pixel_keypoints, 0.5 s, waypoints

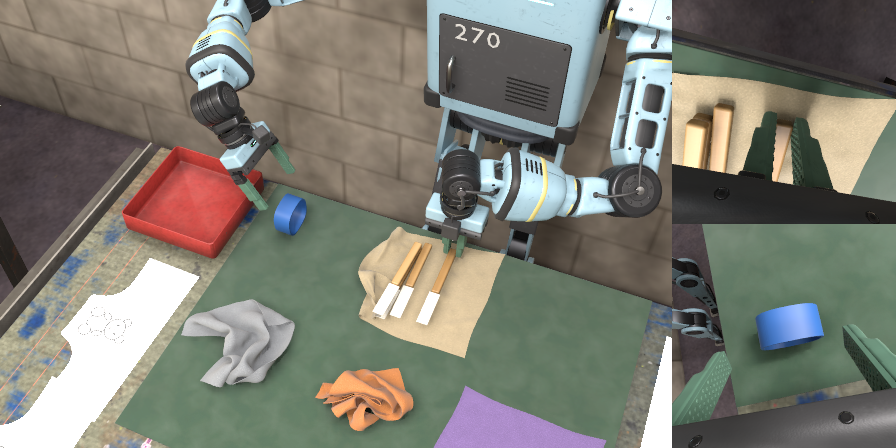R -122 -76 1662, 51 72 47, -45 69 -57, 100. L 234 48 1646, 4 65 76, 92 28 -29, 15. Base. Camera 2158, -3 -66 -75

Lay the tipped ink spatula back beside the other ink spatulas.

R405373500453413500424472500 L611465499614529500600523499 B500500500
